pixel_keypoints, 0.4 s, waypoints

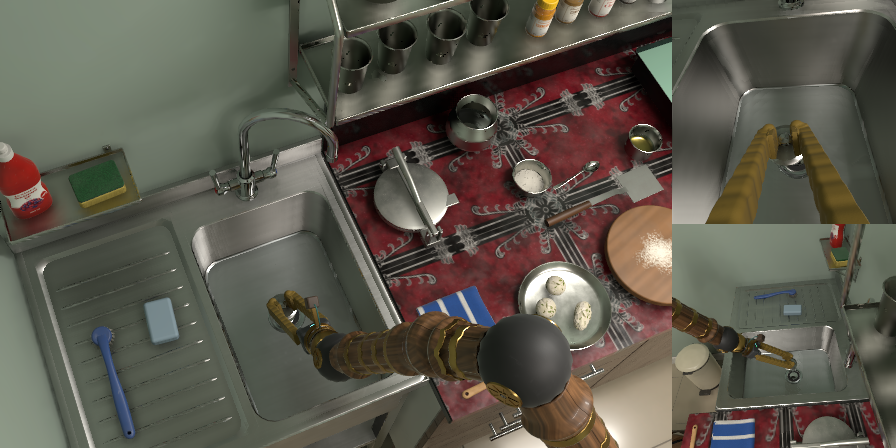R -118 183 1947, -39 -24 89, 87 -42 27, 19. Camera 2584, 6 -44 -90

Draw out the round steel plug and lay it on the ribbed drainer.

R459639446435617449442610447
